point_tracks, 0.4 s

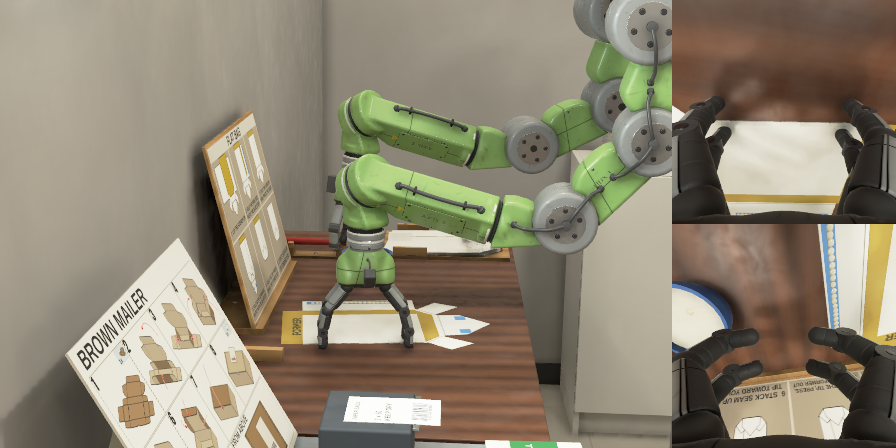R 24 48 2080, -11 97 22, -23 19 -95, 44, tips 18 -30 131, 18 30 130, -18 30 130, -18 -30 130. L 47 181 1800, 0 97 24, -100 1 -3, 120, tips 19 68 147, 18 -68 147, -18 -68 146, -18 68 147. Base. Camera 617, 0 -97 -24
0: (354.9, 185.8, 2.054)
1: (351.3, 245.3, 2.111)
2: (343.9, 252.6, 2.049)
3: (0.018, -0.030, 0.131)
4: (0.018, 0.030, 0.130)
5: (-0.018, 0.030, 0.130)
6: (-0.018, -0.030, 0.130)
10: (364.5, 263.9, 1.771)
11: (320.3, 336.1, 1.798)
12: (407.5, 335.3, 1.802)
13: (0.019, 0.068, 0.147)
14: (0.018, -0.068, 0.147)
15: (-0.018, -0.068, 0.146)
16: (-0.018, 0.068, 0.147)
base: (0.000, 0.000, 0.000)

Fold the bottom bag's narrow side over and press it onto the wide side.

0: (356.2, 221.5, 1.996)
1: (350.7, 282.0, 2.051)
2: (341.4, 289.7, 1.991)
4: (0.018, 0.031, 0.130)
10: (364.7, 266.3, 1.771)
11: (320.8, 338.8, 1.798)
12: (408.1, 337.4, 1.802)
15: (-0.018, -0.065, 0.147)
16: (-0.018, 0.065, 0.147)
base: (0.000, 0.000, 0.001)
